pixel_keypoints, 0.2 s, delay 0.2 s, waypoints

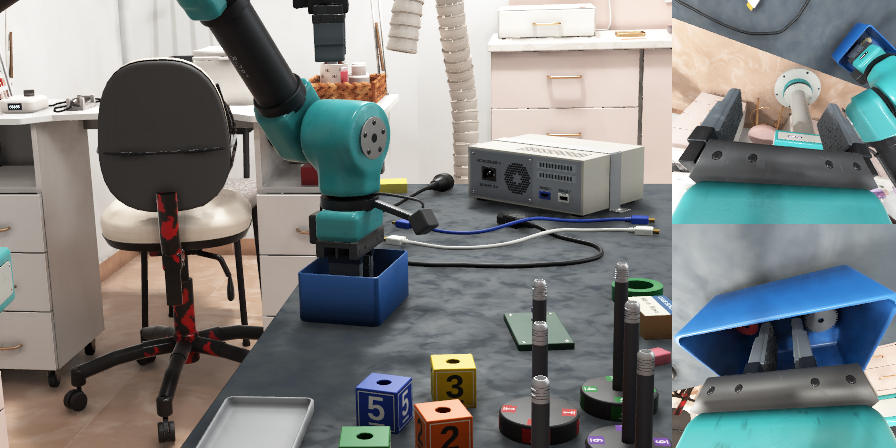R 20 79 1361, 3 97 23, -37 22 -90, 21. L -7 -236 1516, 4 97 23, -2 23 -97, 94. Camera 411, -4 -97 -23

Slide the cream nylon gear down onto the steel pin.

R513456501523592504508609496 L490121500
